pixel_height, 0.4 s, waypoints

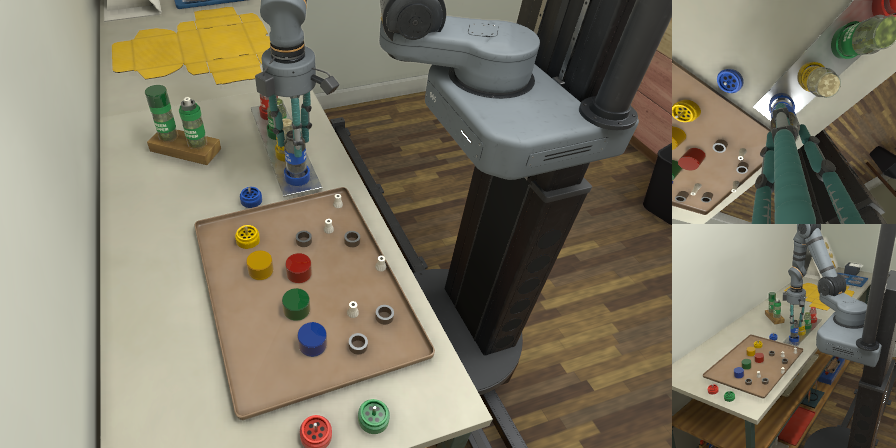R -89 659 889, 0 100 0, -26 0 96, 44. Base. Camera 766, 0 71 70, 100 0 0

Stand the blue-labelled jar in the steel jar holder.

R294147091500500500491 B500500500
